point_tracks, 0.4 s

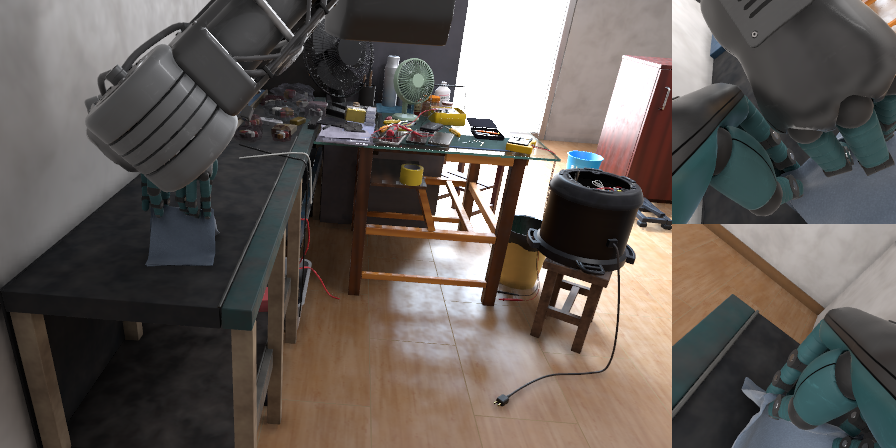R -241 -25 930, -6 90 42, 1 42 -91, 0, tips 14 38 125, 22 51 126, 4 51 126, -13 48 122. L -321 -31 934, -7 90 43, 1 43 -90, 0, tips 17 -34 124, 22 -48 125, 7 -46 125, -12 -47 121. Base. Camera 1097, 6 -91 -42
0: (199.4, 145.5, 0.880)
1: (203.9, 207.1, 0.939)
2: (201.4, 211.5, 0.921)
3: (0.014, 0.038, 0.125)
4: (0.022, 0.051, 0.126)
5: (0.004, 0.051, 0.126)
6: (-0.013, 0.048, 0.122)
10: (154.0, 142.5, 0.882)
11: (157.8, 208.2, 0.925)
12: (161.1, 203.8, 0.943)
13: (0.017, -0.034, 0.124)
14: (0.022, -0.048, 0.125)
15: (0.007, -0.046, 0.125)
16: (-0.012, -0.047, 0.121)
base: (0.000, 0.000, 0.000)

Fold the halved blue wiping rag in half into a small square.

0: (194.1, 128.2, 0.838)
1: (199.2, 193.8, 0.898)
2: (196.5, 198.1, 0.879)
3: (0.018, 0.068, 0.112)
4: (0.018, 0.031, 0.116)
5: (0.005, 0.041, 0.120)
6: (-0.013, 0.047, 0.122)
10: (147.4, 125.2, 0.842)
11: (152.0, 194.7, 0.884)
12: (155.5, 190.4, 0.902)
13: (0.018, -0.061, 0.113)
14: (0.019, -0.032, 0.117)
15: (0.005, -0.038, 0.120)
